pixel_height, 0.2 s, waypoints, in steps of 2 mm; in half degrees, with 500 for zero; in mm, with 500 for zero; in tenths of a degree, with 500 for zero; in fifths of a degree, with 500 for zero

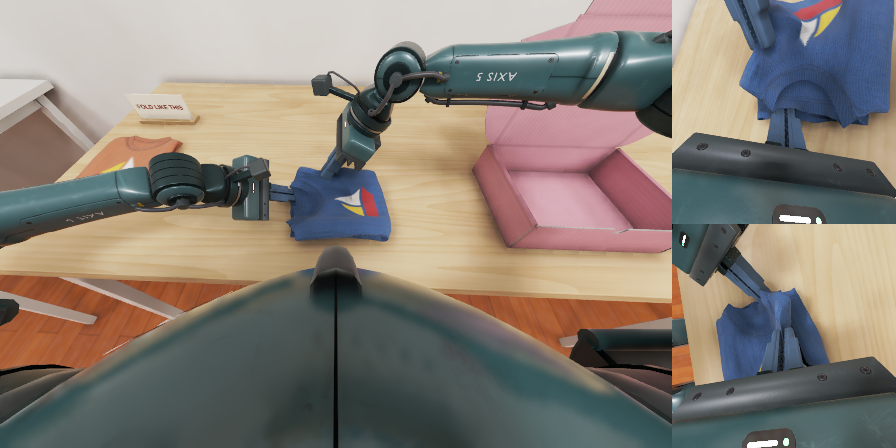R -17 311 349, -50 87 4, 1 -4 100, 4. L -96 359 327, 61 65 46, -1 58 -81, 2. Base. Head 0 55. Camera 1167, 0 82 57, 100 0 0

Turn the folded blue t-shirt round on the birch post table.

R326171424500500500497 L291194404500500500498
